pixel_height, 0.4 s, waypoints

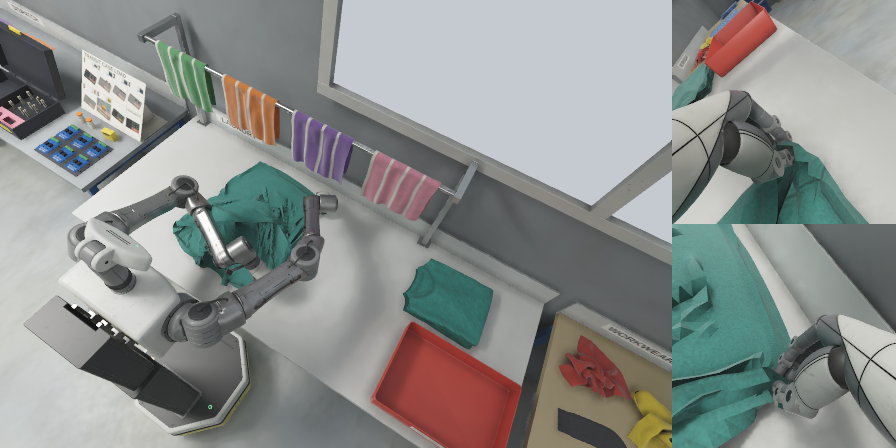R 75 1446 992, 0 100 1, -8 -1 100, 6, tips 18 44 130, 24 64 133, 6 69 133, -11 68 132. L -136 1409 561, 1 100 0, -86 1 52, 0, tips 19 -53 131, 26 -64 137, 6 -57 134, -11 -53 132. Base. Camera 1461, 9 84 53, 99 -11 0

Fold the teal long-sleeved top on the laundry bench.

R319209012500499499523t496483504i501511502m500507502r500507500 L264288053500500501500t504470481i495528487m500510495r500500500 B500500500
